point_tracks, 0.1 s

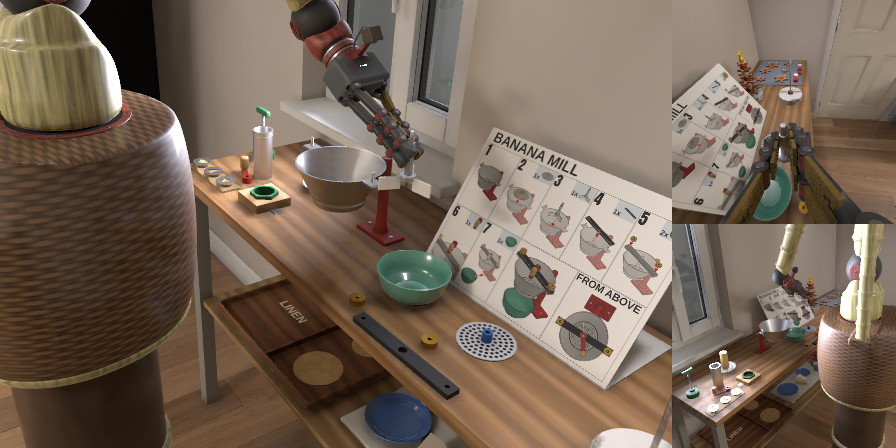R 113 -118 989, 53 81 -25, -74 30 -60, 11. Base. Camera 665, 5 -88 -48
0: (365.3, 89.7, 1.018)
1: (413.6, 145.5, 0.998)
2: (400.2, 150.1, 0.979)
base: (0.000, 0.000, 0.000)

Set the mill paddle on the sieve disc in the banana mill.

0: (350.9, 74.2, 1.057)
1: (393.9, 128.6, 1.032)
2: (385.0, 131.1, 1.020)
